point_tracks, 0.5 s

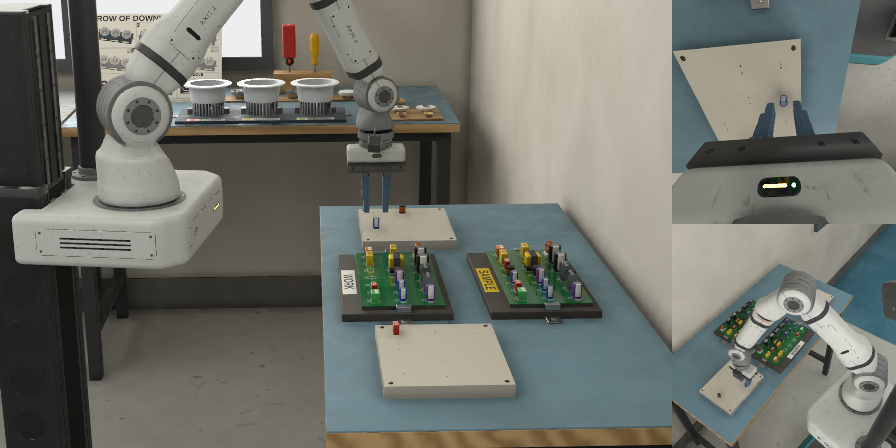R 78 -36 2203, 1 96 29, -100 2 -2, 26. Base. Camera 680, -1 -96 -29
0: (374.9, 145.2, 2.168)
1: (386.5, 204.5, 2.204)
2: (363.3, 204.9, 2.203)
base: (0.000, 0.000, 0.000)

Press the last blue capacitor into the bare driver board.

0: (375.4, 160.7, 2.178)
1: (386.8, 219.6, 2.214)
2: (363.7, 220.0, 2.212)
